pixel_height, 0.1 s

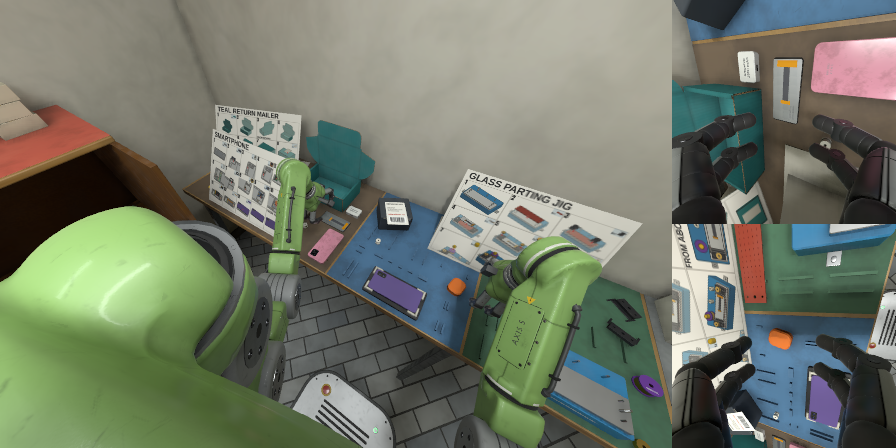R 388 549 245, 18 94 28, -51 33 -79, 71, tips 18 -43 146, 18 43 146, -18 43 146, -18 -43 146. L -53 596 579, 24 90 37, -49 44 -75, 59, tips 18 37 138, 18 -37 138, -18 -38 138, -18 38 138. Base. Camera 695, 0 76 65, 100 0 0

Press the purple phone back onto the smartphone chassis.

R508290160507500495499t500500500i500500500m500500501r500501500 L321208099500500500501t500500500i500500499m500500500r500500500 B500500500
